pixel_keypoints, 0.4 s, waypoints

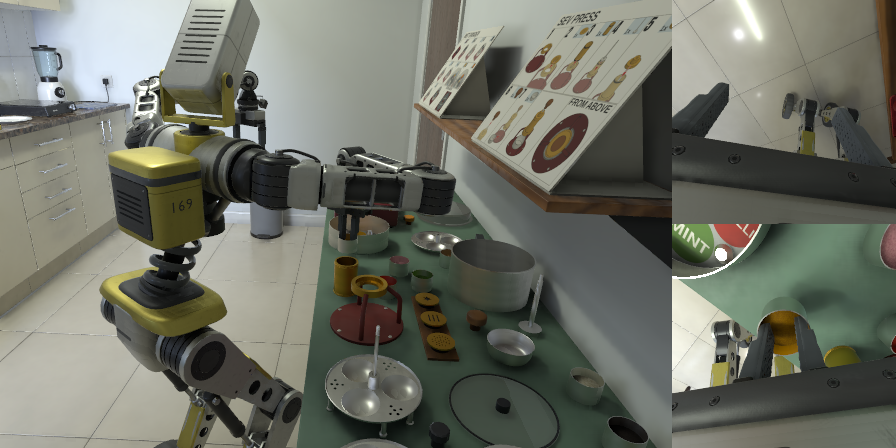R 32 35 1179, -4 93 36, 82 23 -52, 24. L -285 -255 1476, -4 93 36, 77 25 -58, 110. Base. Camera 534, 4 -93 -36

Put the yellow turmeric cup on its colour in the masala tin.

R518414546508474545524481543 L412328500
